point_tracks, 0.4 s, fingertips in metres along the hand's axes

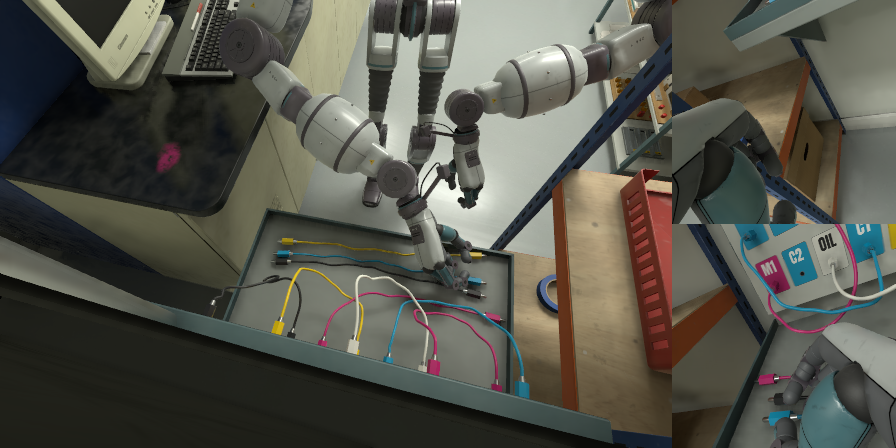R 289 99 725, 82 47 32, -32 85 -41, 7, tips 24 39 133, 26 77 135, 8 55 93. L 352 -85 962, 7 46 88, -34 -82 46, 16, tips 24 -32 133, 25 -84 135, 9 -54 93. Base. Camera 1539, -7 -46 -88
0: (426.7, 243.5, 0.686)
1: (467.7, 262.6, 0.730)
2: (465.8, 273.6, 0.719)
3 thumb: (0.024, 0.039, 0.133)
4 index: (0.026, 0.077, 0.135)
5 middle: (0.008, 0.055, 0.093)
10: (467.5, 168.8, 0.856)
11: (452.8, 189.0, 0.970)
12: (459.1, 198.7, 0.953)
13 thumb: (0.024, -0.032, 0.133)
14 index: (0.025, -0.084, 0.135)
15 middle: (0.009, -0.054, 0.093)
base: (0.000, 0.000, 0.000)

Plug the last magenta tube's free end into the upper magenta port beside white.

0: (426.2, 254.7, 0.677)
1: (467.8, 273.5, 0.721)
2: (466.0, 284.5, 0.711)
10: (467.5, 168.8, 0.856)
11: (452.7, 188.9, 0.971)
12: (459.1, 198.8, 0.954)
15 middle: (0.009, -0.054, 0.094)
